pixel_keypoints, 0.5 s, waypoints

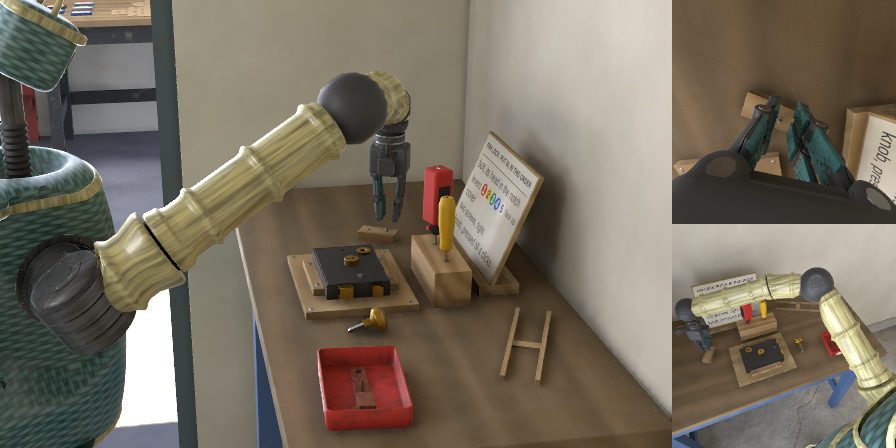R 113 -29 2269, 0 93 36, 97 8 -22, 21. Base. Camera 852, 0 -93 -36

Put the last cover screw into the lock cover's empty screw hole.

R549403501539485496557481506
